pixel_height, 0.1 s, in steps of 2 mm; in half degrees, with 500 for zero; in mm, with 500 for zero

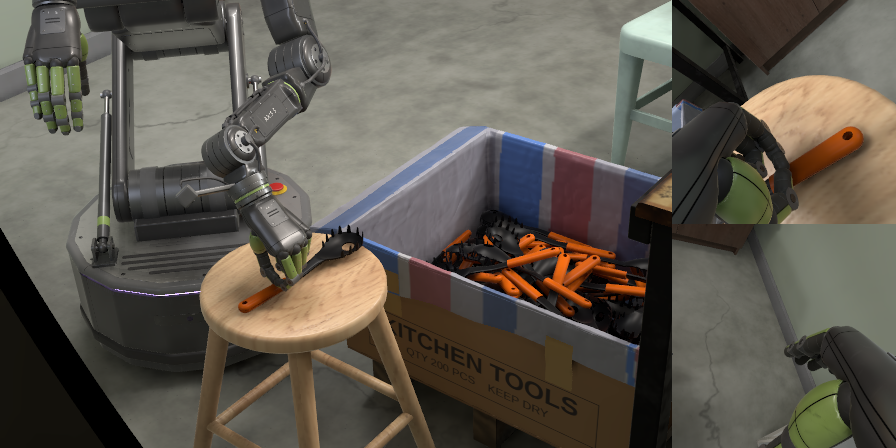R -405 609 1334, -1 100 0, 8 0 -100, 96, tips 15 -12 123, 21 106 124, 4 106 125, -13 107 122, -28 104 102. L -150 923 1311, 0 100 -2, -70 2 71, 0, tips 18 -41 105, 20 -51 106, 6 -44 66, -9 -40 59, -21 -40 53. Camera 1379, -4 53 85, 100 7 0

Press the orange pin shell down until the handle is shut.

R078105385500500500500 L280292220503500500500t504476482i505522482m500500497r500499499l500499499
